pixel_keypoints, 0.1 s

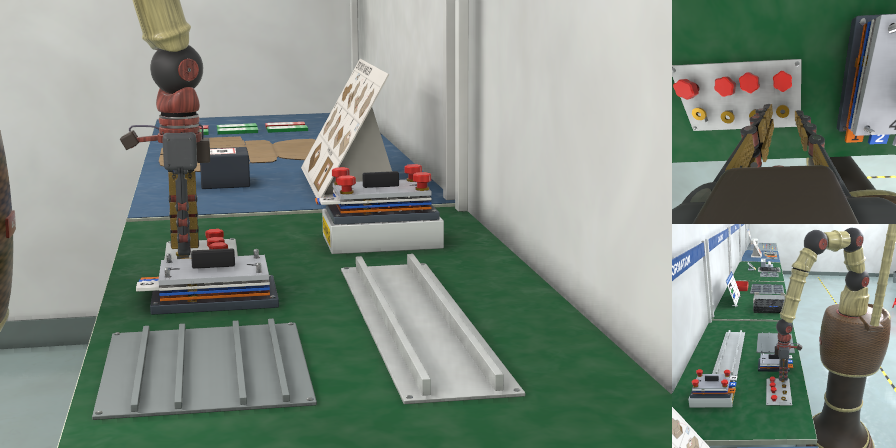R -247 25 1827, 1 98 22, 11 22 -97, 36. Base. Camera 1277, -2 -97 -22

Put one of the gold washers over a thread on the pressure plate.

R347417501 B500500500
